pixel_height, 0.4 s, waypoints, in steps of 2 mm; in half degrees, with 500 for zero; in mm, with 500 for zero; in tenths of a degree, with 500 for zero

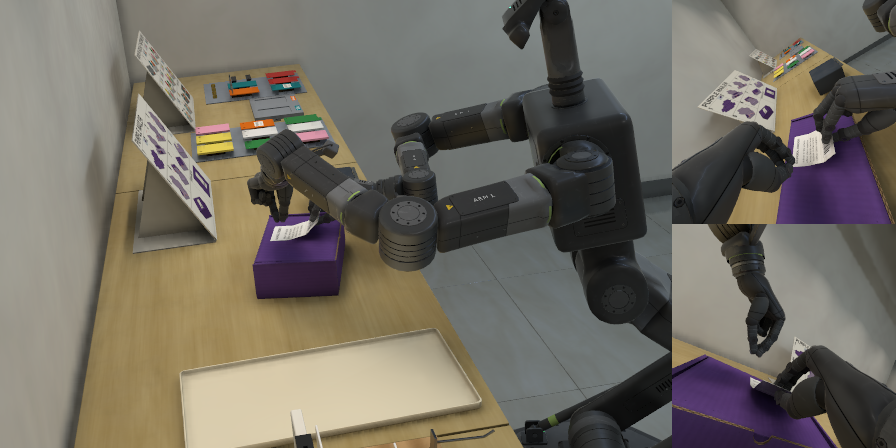R -100 732 1803, -77 64 0, -63 -76 18, 0, tips 15 40 123, 23 51 125, 6 53 124, -10 43 56, -22 42 51. L -167 699 1745, -1 98 18, 37 17 -92, 0, tips 16 -45 123, 24 -53 125, 6 -50 125, -10 -41 60, -21 -40 55. Base. Camera 1643, -3 38 92, 100 8 0

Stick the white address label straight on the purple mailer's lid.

R319222449t500506498i499495498m500496498r500500500l501500501 L284219466t500499500i499502500m500502499r500500499l500500499 B500500500
